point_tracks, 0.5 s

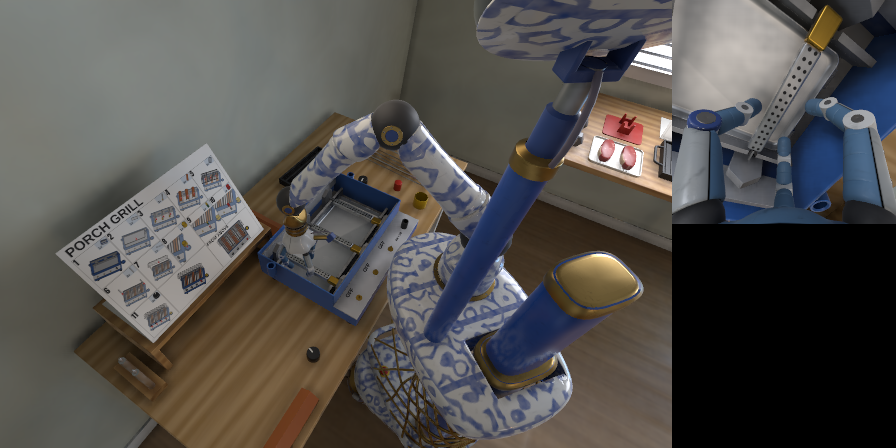R -96 119 1094, 6 70 71, -53 63 -58, 57, tips 0 -37 147, 31 18 146, -31 18 147. Base. Camera 1020, 3 -63 -77
0: (297.3, 235.7, 1.009)
1: (309.9, 254.3, 1.116)
2: (295.0, 272.1, 1.072)
3: (0.000, -0.037, 0.147)
4: (0.031, 0.018, 0.146)
5: (-0.031, 0.018, 0.147)
base: (0.000, 0.000, 0.000)

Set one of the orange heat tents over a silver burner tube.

0: (293.2, 239.8, 0.901)
1: (306.5, 253.1, 1.024)
2: (290.8, 286.4, 0.951)
3: (0.000, -0.055, 0.147)
4: (0.047, 0.027, 0.146)
5: (-0.047, 0.027, 0.147)
